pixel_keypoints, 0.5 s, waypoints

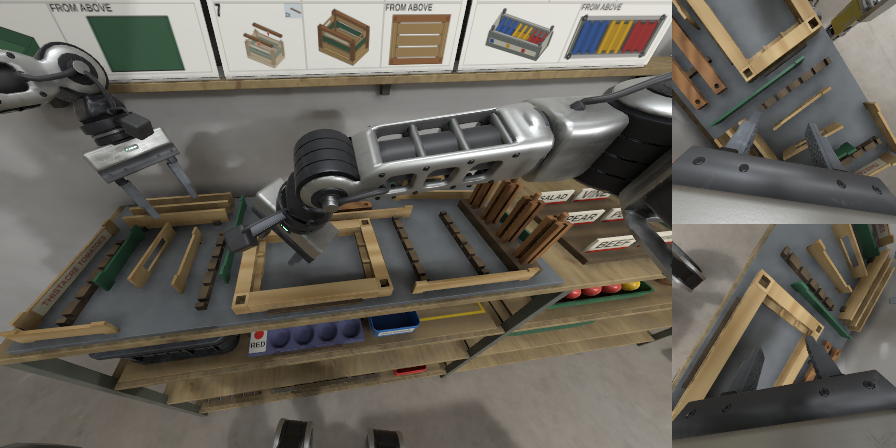R -97 37 389, -42 43 80, -73 -68 -2, 58. L -312 -43 429, 24 77 59, -65 58 -50, 62. Base. Camera 425, 0 -71 -70

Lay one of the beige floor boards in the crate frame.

R463482500460553500427508500 L285414617325504604352470599 B500500500
